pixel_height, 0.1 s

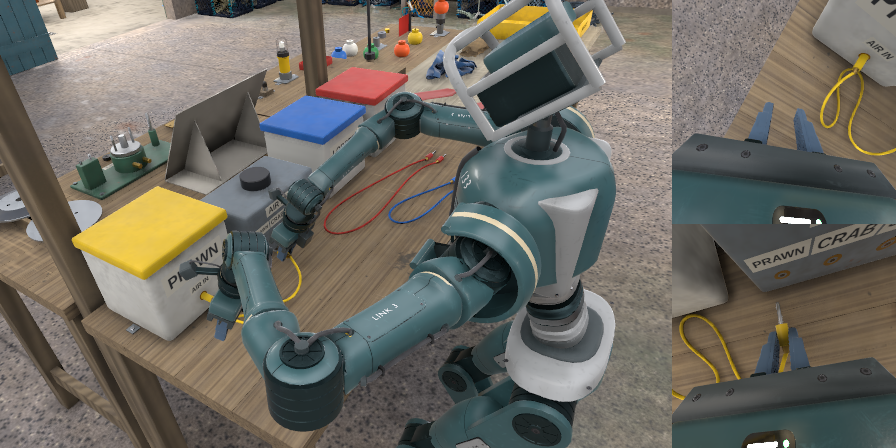R -176 754 940, -34 91 24, 56 -1 83, 14. L -255 687 647, -36 93 10, 25 -1 97, 30. Base. Camera 816, -4 58 81, 100 7 0

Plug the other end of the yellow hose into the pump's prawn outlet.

R282253057500497500486 L225325130 B500500500
